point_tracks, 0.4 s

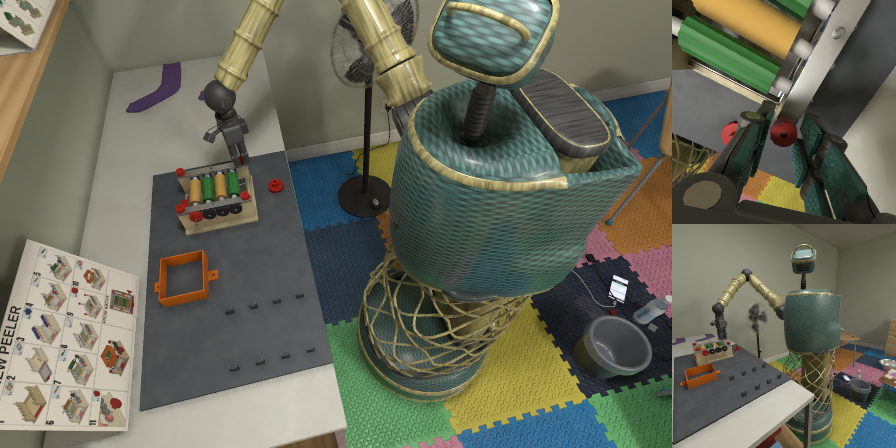R -311 -216 1265, 4 60 80, -41 -72 56, 30. Base. Camera 1012, -4 -59 -81
0: (229.3, 127.0, 1.169)
1: (241.0, 161.2, 1.252)
2: (236.8, 151.6, 1.279)
base: (0.000, 0.000, 0.000)

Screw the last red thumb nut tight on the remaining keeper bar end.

0: (229.0, 127.3, 1.169)
1: (246.0, 157.7, 1.260)
2: (231.9, 155.6, 1.269)
